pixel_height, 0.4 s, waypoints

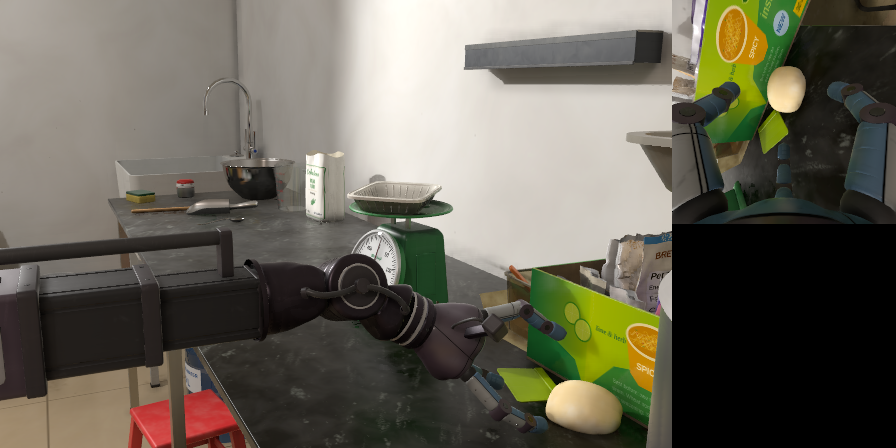R 221 336 727, 85 49 16, -48 87 -9, 107, tips 0 -62 147, 53 31 147, -53 31 147. Camera 397, 0 21 98, 100 0 0

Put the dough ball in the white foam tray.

R580386042499501507501t500500500i500500500m500500500
